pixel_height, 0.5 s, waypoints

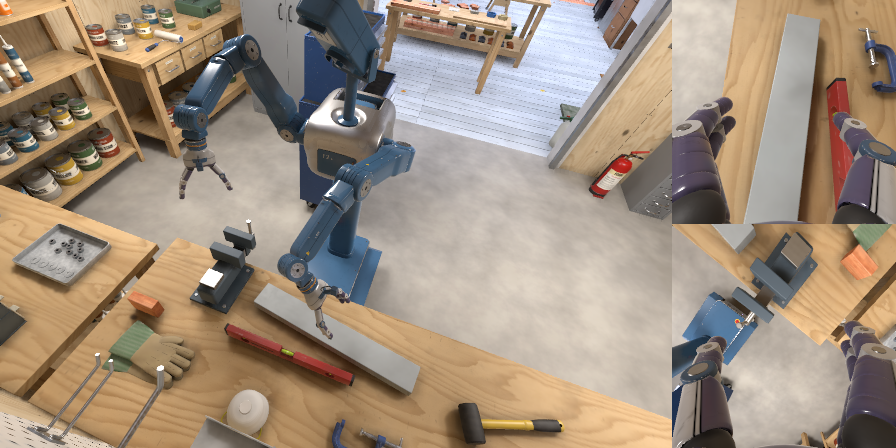R -373 756 779, 2 97 -23, -93 -7 -37, 126, tips 0 -75 146, 12 74 147, -12 74 147. L 74 954 445, 59 76 -25, -37 -2 -93, 112, tips 0 65 145, 12 -64 147, -12 -64 147. Camera 1098, 6 75 66, 100 -7 0

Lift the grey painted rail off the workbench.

R205189343 L333318143501513495501t500500500i500500500m500500500
